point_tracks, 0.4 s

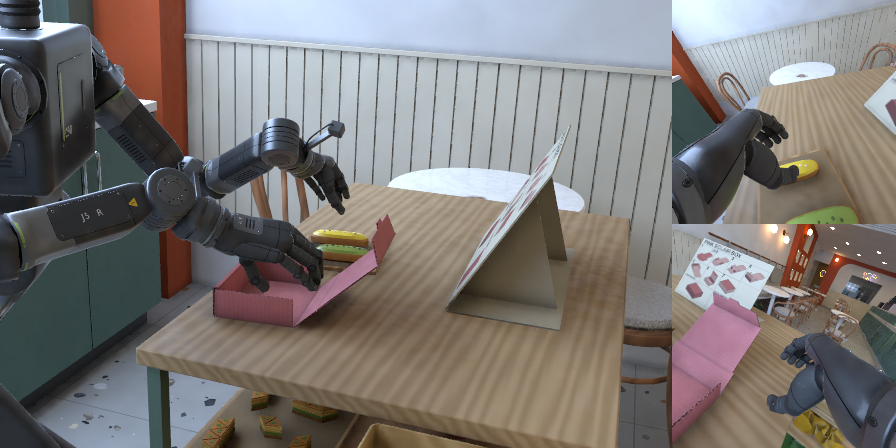R -70 79 1183, 30 75 60, 95 -25 -17, 60, tips 15 9 124, 21 84 125, 4 84 125, -13 85 122, -27 87 109. L 11 -47 1644, 46 80 38, -10 47 -88, 45, tips 15 -17 124, 21 -77 125, 4 -77 125, -13 -77 121, -27 -79 109. Base. Camera 1443, 4 -95 -32
0: (257.1, 215.0, 1.111)
1: (260.9, 283.6, 1.190)
2: (312.7, 270.6, 1.176)
3: (0.015, 0.009, 0.124)
4: (0.021, 0.084, 0.125)
5: (0.004, 0.084, 0.125)
6: (-0.013, 0.085, 0.122)
7: (-0.027, 0.087, 0.109)
10: (312.7, 150.1, 1.598)
11: (339.0, 207.3, 1.615)
12: (341.9, 192.8, 1.672)
13: (0.015, -0.017, 0.124)
14: (0.021, -0.077, 0.125)
15: (0.004, -0.077, 0.125)
16: (-0.013, -0.077, 0.121)
17: (-0.027, -0.079, 0.109)
base: (0.000, 0.000, 0.000)

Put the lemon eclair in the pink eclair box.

0: (256.9, 215.0, 1.111)
1: (260.6, 283.6, 1.190)
2: (312.7, 270.5, 1.176)
3: (0.015, 0.010, 0.124)
10: (311.9, 170.7, 1.615)
11: (337.6, 228.4, 1.628)
12: (341.3, 211.0, 1.694)
13: (0.015, -0.011, 0.124)
14: (0.021, -0.082, 0.125)
15: (0.004, -0.082, 0.125)
16: (-0.012, -0.083, 0.121)
17: (-0.027, -0.084, 0.109)
